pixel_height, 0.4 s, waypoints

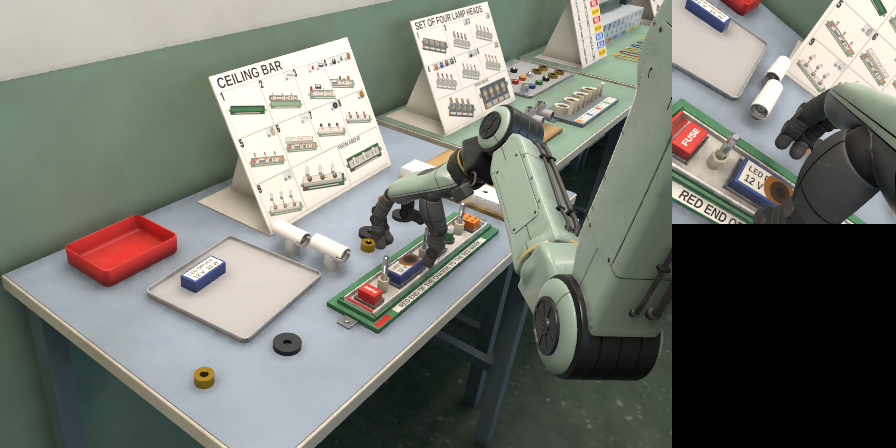R 156 556 889, 0 100 0, -79 0 62, 66, tips 20 14 149, 31 99 150, 9 99 150, -13 48 80. Base. Camera 624, 4 50 86, 100 -7 0

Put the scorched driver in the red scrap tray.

R405251060500500500490t500507500i500493500m500493500r500500499 B500500500
